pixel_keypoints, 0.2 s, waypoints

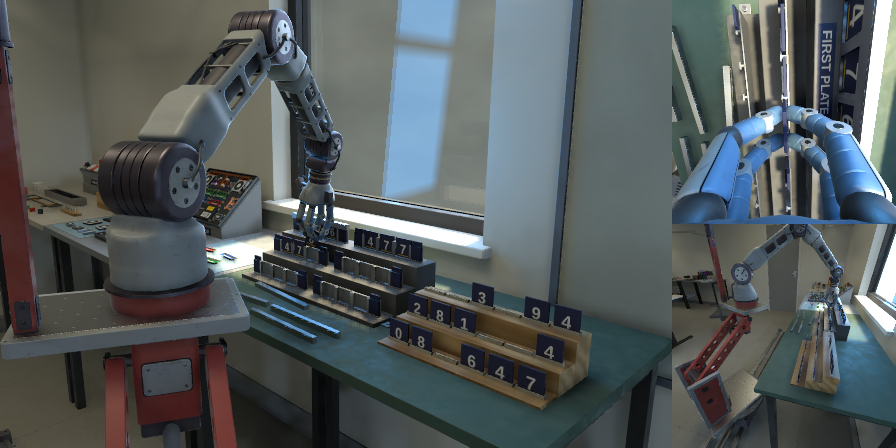R -63 26 1584, -12 93 34, 74 -15 66, 0, tips 18 -7 146, 18 8 146, -18 9 146, -18 -6 146. Base. Camera 516, 0 -98 -22

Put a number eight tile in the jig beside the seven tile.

R481454501473517501479515501t500510495i500485492m500485493r500515492 B500500500
